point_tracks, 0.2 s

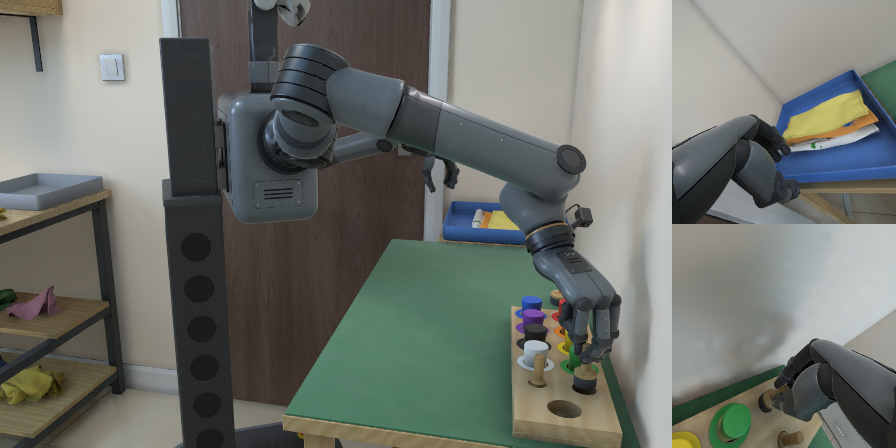R 334 166 820, 5 97 22, 32 19 -93, 5, tips 17 34 124, 24 56 125, 6 55 125, -13 42 58. L 292 -108 1711, 17 94 29, -96 22 -17, 37, tips 17 -20 124, 26 -73 125, 6 -73 125, -15 -73 121. Base. Camera 1220, -1 -97 -26
0: (590.3, 260.8, 0.794)
1: (580.3, 344.1, 0.832)
2: (593.4, 351.2, 0.809)
3: (0.017, 0.034, 0.124)
4: (0.024, 0.056, 0.125)
5: (0.006, 0.055, 0.125)
6: (-0.013, 0.042, 0.058)
10: (435.3, 141.7, 1.675)
11: (431.0, 186.3, 1.706)
12: (450.0, 181.9, 1.715)
13: (0.017, -0.020, 0.124)
14: (0.026, -0.073, 0.125)
15: (0.006, -0.073, 0.125)
16: (-0.015, -0.073, 0.121)
base: (0.000, 0.000, 0.000)

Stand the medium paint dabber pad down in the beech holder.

0: (590.2, 262.4, 0.795)
1: (581.5, 346.3, 0.830)
2: (592.0, 352.0, 0.812)
3: (0.018, 0.040, 0.122)
4: (0.024, 0.051, 0.123)
5: (0.006, 0.055, 0.124)
6: (-0.014, 0.042, 0.059)
10: (435.2, 141.6, 1.675)
11: (430.9, 186.2, 1.706)
12: (450.0, 181.8, 1.715)
15: (0.006, -0.074, 0.125)
